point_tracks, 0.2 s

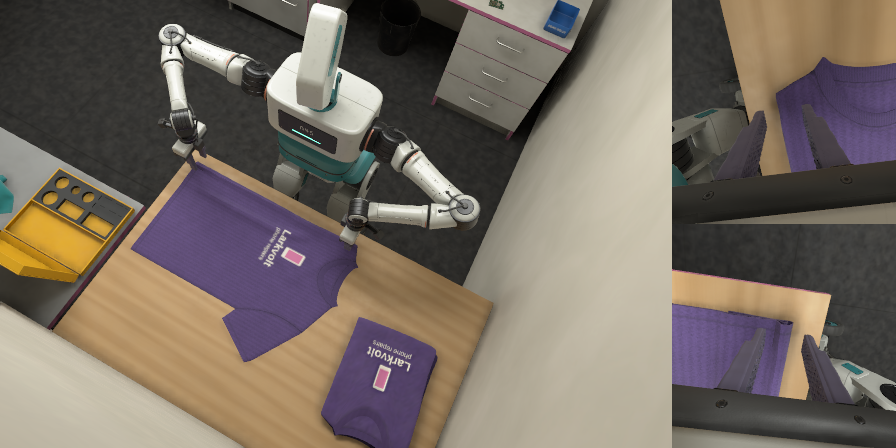R -491 -226 1827, -5 37 93, 47 -81 35, 46. L 53 56 1746, -6 37 93, -47 81 -35, 46. Base. Camera 2456, 8 -41 -91
0: (190.4, 142.3, 1.715)
1: (192.2, 166.8, 1.815)
2: (202.7, 152.6, 1.838)
10: (353.7, 226.7, 1.635)
11: (346.0, 247.4, 1.734)
12: (354.9, 231.6, 1.758)
base: (0.000, 0.000, 0.000)

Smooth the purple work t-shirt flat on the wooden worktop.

0: (190.2, 141.7, 1.712)
1: (192.1, 166.3, 1.811)
2: (202.6, 152.0, 1.835)
10: (353.7, 226.5, 1.631)
11: (346.0, 247.2, 1.731)
12: (355.0, 231.3, 1.754)
